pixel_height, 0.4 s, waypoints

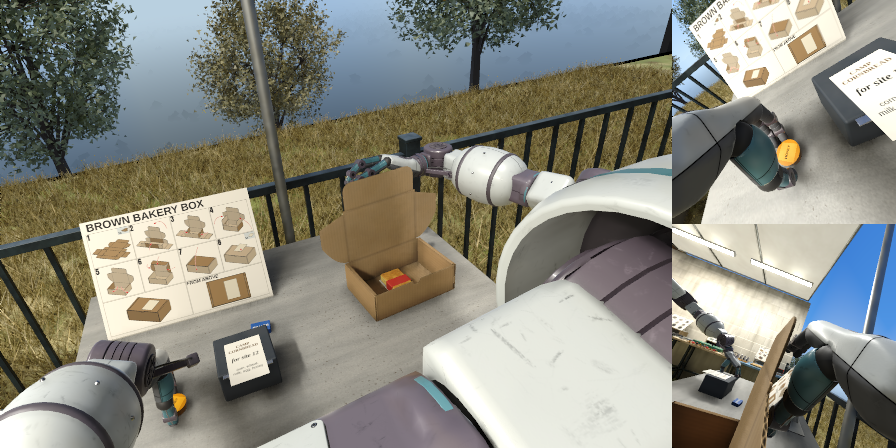R 42 497 1002, -66 56 -49, -57 -81 -16, 119, tips 21 -14 152, 30 129 154, 6 130 154. L -407 699 564, 0 100 -1, 44 -1 -90, 50, tips 21 -22 153, 30 -93 154, 6 -92 154. Base. Camera 722, -5 49 87, 99 10 0

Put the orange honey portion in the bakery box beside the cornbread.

R370196225t500500500i500500500m500500500 L169402023500500500488t500495500i500505500m500508500 B500500500
